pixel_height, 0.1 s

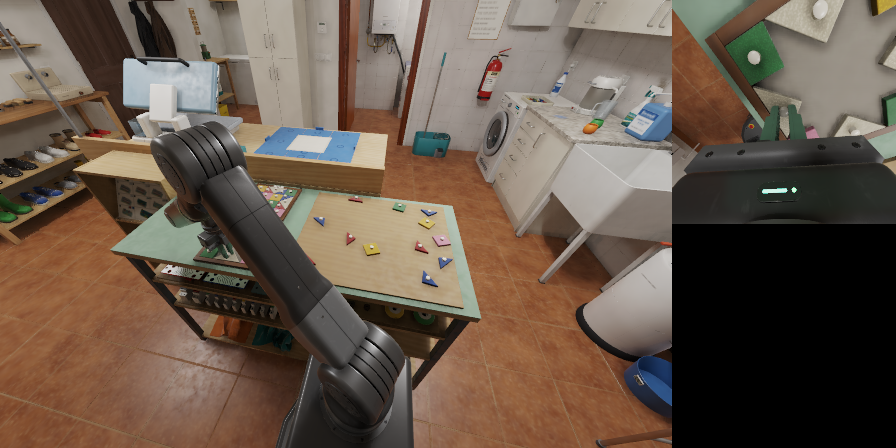R -382 637 553, 0 100 0, 55 0 83, 12. Base. Head 11 42. Camera 666, 0 67 74, 100 0 0

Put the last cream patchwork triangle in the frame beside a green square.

R227252029500500500516 B500500500
